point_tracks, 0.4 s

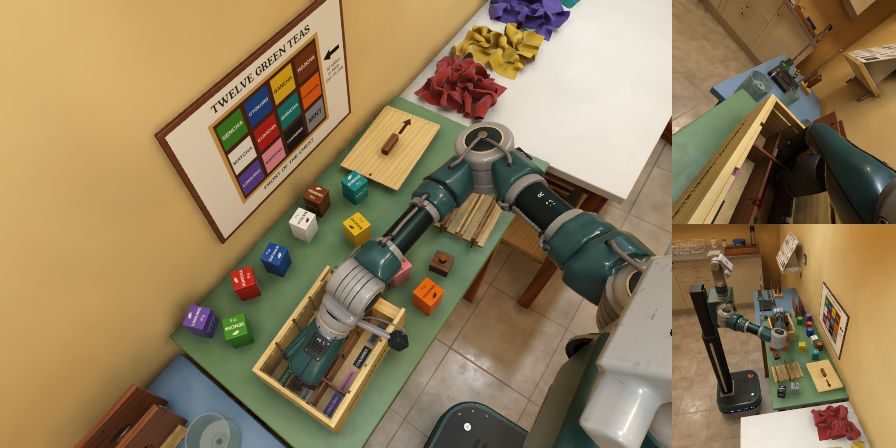R -40 273 831, -11 48 87, -59 67 -45, 1, tips 16 38 124, 24 54 125, 7 55 125, -10 41 60, -22 40 55. Base. Camera 887, -9 -52 -85
0: (317.9, 357.3, 0.727)
1: (316.3, 367.6, 0.836)
2: (309.4, 376.9, 0.827)
3: (0.016, 0.038, 0.124)
4: (0.024, 0.054, 0.125)
5: (0.007, 0.055, 0.125)
6: (-0.010, 0.041, 0.060)
7: (-0.022, 0.040, 0.055)
base: (0.000, 0.000, 0.000)

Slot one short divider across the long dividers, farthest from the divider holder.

0: (317.8, 357.0, 0.727)
1: (317.1, 366.2, 0.837)
2: (308.4, 377.8, 0.825)
3: (0.016, 0.035, 0.125)
4: (0.024, 0.057, 0.126)
5: (0.007, 0.058, 0.125)
6: (-0.010, 0.040, 0.061)
7: (-0.021, 0.040, 0.054)
